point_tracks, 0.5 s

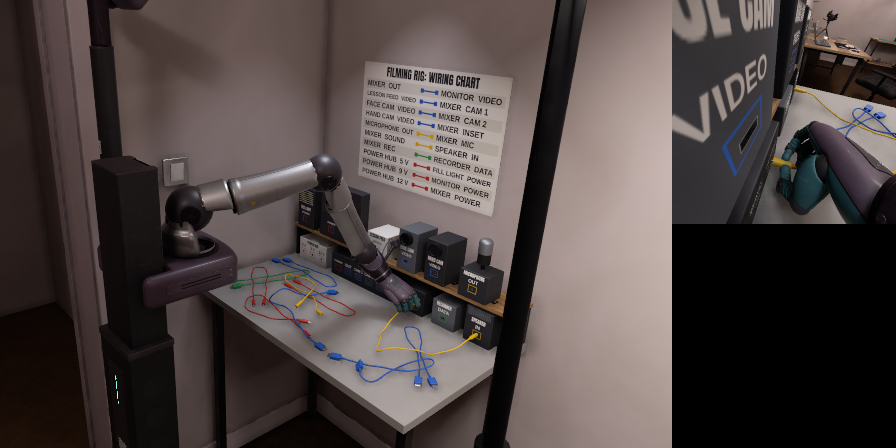R 232 263 1746, 32 75 59, 63 30 -72, 0, tips 15 37 106, 18 56 109, 7 45 63, -10 43 57, -21 38 54. Base. Camera 858, 5 -94 -34
0: (399.6, 280.9, 1.676)
1: (407.0, 305.9, 1.753)
2: (411.6, 308.5, 1.739)
3: (0.015, 0.037, 0.106)
4: (0.018, 0.056, 0.109)
5: (0.007, 0.045, 0.063)
6: (-0.010, 0.043, 0.057)
7: (-0.021, 0.038, 0.054)
base: (0.000, 0.000, 0.000)

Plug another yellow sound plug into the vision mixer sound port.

0: (400.1, 280.1, 1.679)
1: (407.7, 304.9, 1.757)
2: (412.3, 307.5, 1.743)
3: (0.021, 0.063, 0.085)
4: (0.026, 0.029, 0.084)
5: (0.007, 0.044, 0.063)
6: (-0.011, 0.043, 0.056)
7: (-0.020, 0.038, 0.055)
